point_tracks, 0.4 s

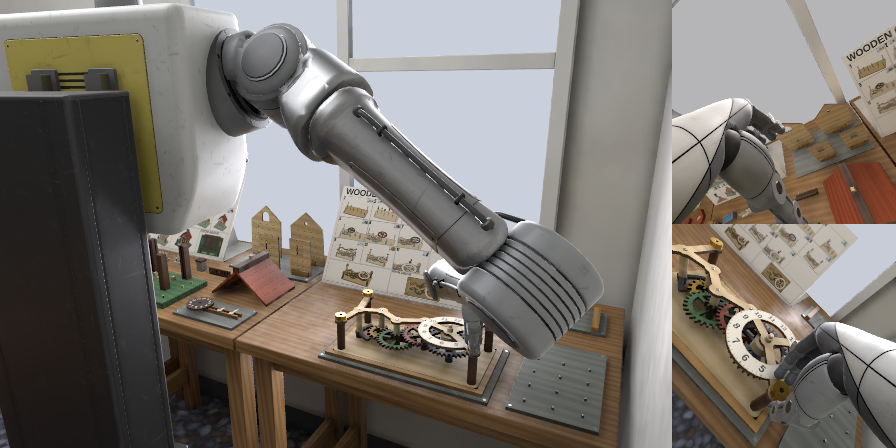R 262 229 994, 3 96 28, 25 -28 93, 29, tips 15 28 135, 25 73 135, 7 74 136, -11 43 71. L -280 -169 1396, 2 96 29, -33 28 -90, 104, tips 9 10 133, 25 -112 135, 6 -113 135, -11 -113 131. Base. Camera 607, -2 -96 -29
0: (475.2, 284.3, 0.961)
1: (472.1, 348.8, 0.972)
2: (472.2, 336.3, 1.017)
3: (0.015, 0.028, 0.135)
4: (0.025, 0.073, 0.135)
5: (0.007, 0.074, 0.136)
6: (-0.011, 0.043, 0.071)
10: (227.2, 114.7, 1.361)
11: (218.4, 164.2, 1.340)
12: (242.0, 156.5, 1.451)
13: (0.009, 0.010, 0.133)
14: (0.025, -0.112, 0.135)
15: (0.006, -0.113, 0.135)
16: (-0.011, -0.113, 0.131)
base: (0.000, 0.000, 0.000)

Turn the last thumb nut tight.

0: (478.0, 284.0, 0.960)
1: (482.1, 348.0, 0.973)
2: (466.0, 336.3, 1.016)
5: (0.007, 0.073, 0.136)
6: (-0.011, 0.043, 0.072)
10: (227.4, 114.9, 1.362)
11: (218.7, 164.4, 1.340)
12: (242.2, 156.6, 1.452)
